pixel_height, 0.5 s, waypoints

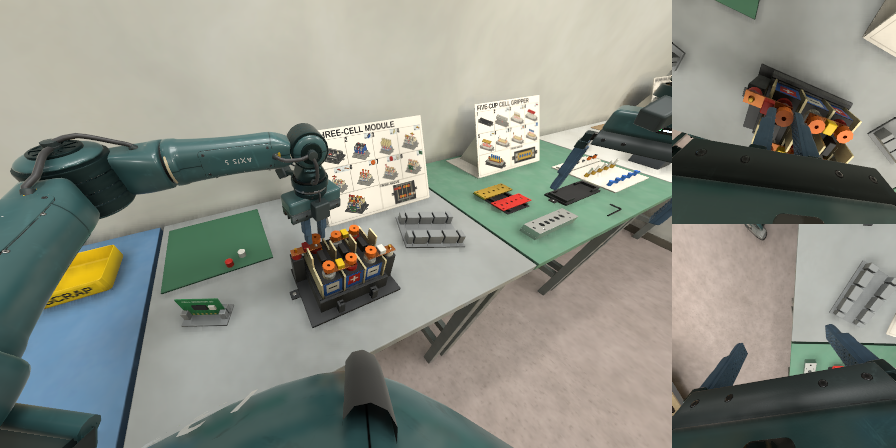R 427 202 297, 1 100 -1, -63 1 78, 110. L -49 359 372, 1 100 0, 83 0 56, 23. Base. Camera 499, 0 66 75, 100 0 0

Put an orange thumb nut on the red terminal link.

R603196297 L314237132500501499477 B499500500
